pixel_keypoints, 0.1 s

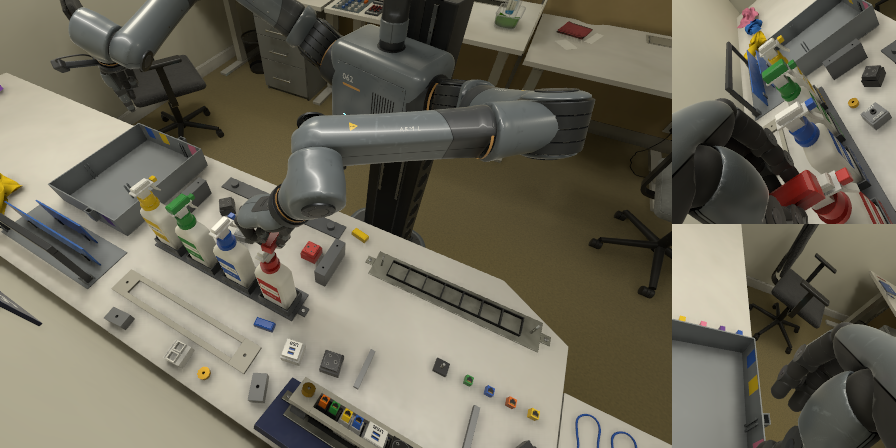R -530 -316 843, -1 60 80, -49 -69 52, 36, tips 17 21 124, 26 73 125, 6 73 125, -13 40 66. L -118 25 609, -2 61 79, 93 30 -21, 16, tips 16 -29 124, 25 -62 125, 6 -63 125, -14 -43 57. Base. Camera 794, 0 -61 -79

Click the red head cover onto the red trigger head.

R267243500295322502291307497t500500500i500500500r500500500 L418451523434519522425513518t501488497i499507498m500504498r500501501 B500500500
